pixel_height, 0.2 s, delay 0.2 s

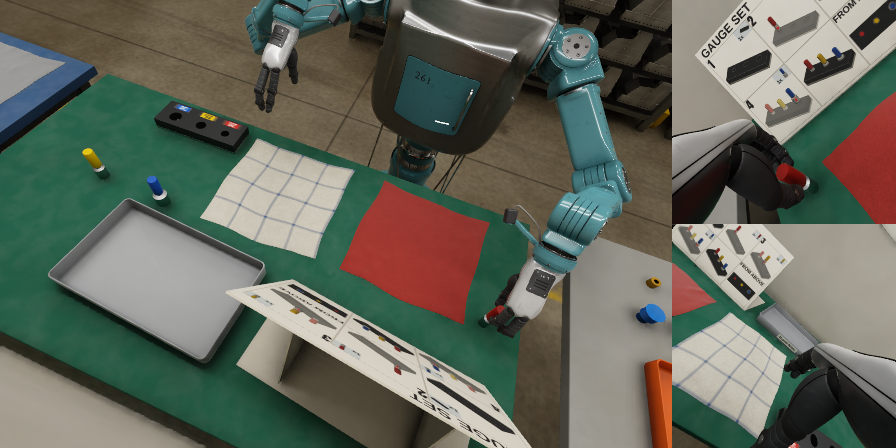R -77 512 680, 0 100 0, -47 0 -88, 96, tips 15 -12 123, 21 106 124, 4 106 125. L 371 617 217, 0 100 -1, 41 0 91, 24, tips 15 -25 125, 21 -64 126, 4 -65 125. Base. Camera 686, 8 84 54, 100 -9 0

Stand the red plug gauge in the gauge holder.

R280091174 L496312064500500500476t501485496i500512497m500507498
